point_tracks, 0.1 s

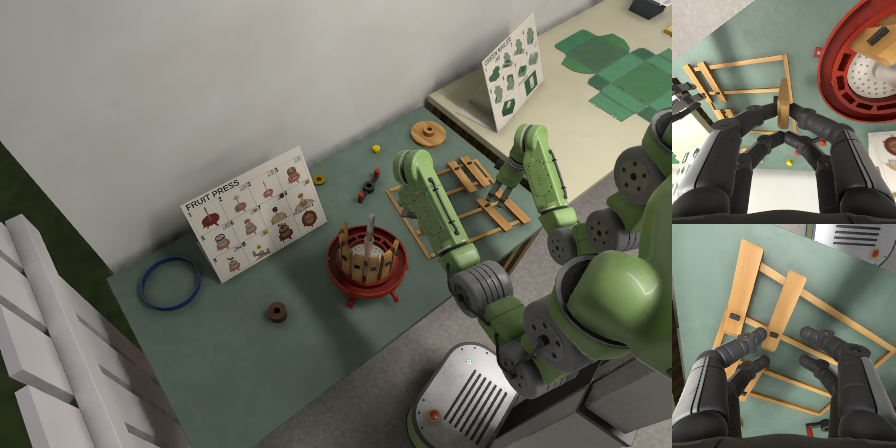R 520 -90 1450, -6 57 82, -58 65 -49, 36, tips 19 -26 147, 18 26 147, -18 26 146, -18 -26 147. L 229 -43 1264, 21 34 92, -94 32 10, 6, tips 19 10 146, 18 -12 146, -18 -4 145, -18 6 145. Base. Camera 1220, 0 -56 -83
0: (511.7, 170.0, 1.352)
1: (501.0, 189.6, 1.464)
2: (493.8, 200.4, 1.437)
3: (0.019, -0.026, 0.147)
4: (0.018, 0.026, 0.147)
5: (-0.018, 0.026, 0.146)
6: (-0.018, -0.026, 0.147)
10: (414.9, 190.1, 1.154)
11: (412.5, 209.2, 1.265)
12: (421.4, 206.1, 1.262)
13: (0.019, 0.010, 0.146)
14: (0.018, -0.012, 0.146)
15: (-0.018, -0.004, 0.145)
16: (-0.018, 0.006, 0.145)
base: (0.000, 0.000, 0.000)

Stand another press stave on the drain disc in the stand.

0: (511.4, 179.1, 1.368)
1: (505.0, 198.8, 1.477)
2: (493.2, 207.0, 1.458)
10: (409.6, 189.8, 1.137)
11: (402.5, 215.3, 1.240)
12: (409.7, 214.1, 1.240)
13: (0.019, -0.008, 0.137)
14: (0.018, 0.013, 0.133)
15: (-0.018, 0.020, 0.132)
16: (-0.018, -0.017, 0.132)
